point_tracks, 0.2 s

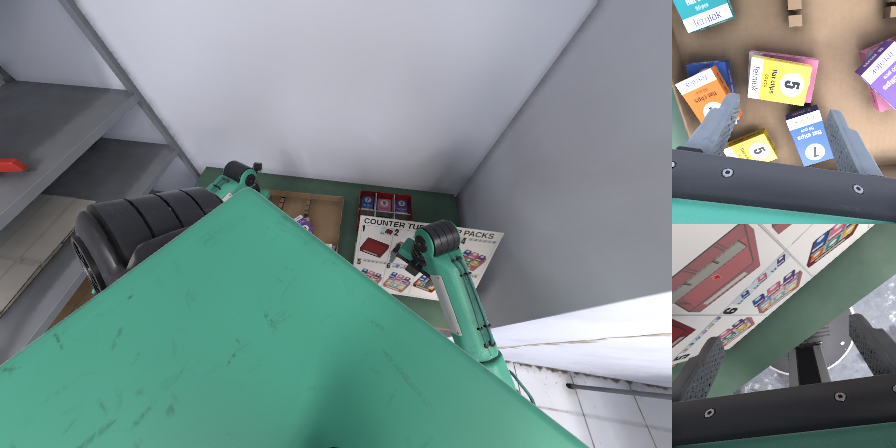R 222 141 671, 0 52 85, 77 55 -34, 110. L -282 -58 863, 3 43 90, 93 32 -19, 76. Base. Camera 1657, 0 -52 -85
0: (422.3, 253.8, 0.569)
1: (390.6, 257.1, 0.693)
2: (428.6, 283.9, 0.650)
10: (250.1, 190.6, 0.754)
11: (272.8, 211.8, 0.854)
12: (251.1, 204.1, 0.872)
base: (0.000, 0.000, 0.000)

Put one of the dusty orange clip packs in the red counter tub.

0: (422.3, 253.8, 0.569)
1: (390.5, 257.0, 0.693)
2: (428.6, 283.8, 0.650)
10: (235.6, 195.1, 0.744)
11: (260.9, 211.3, 0.854)
12: (236.0, 210.1, 0.856)
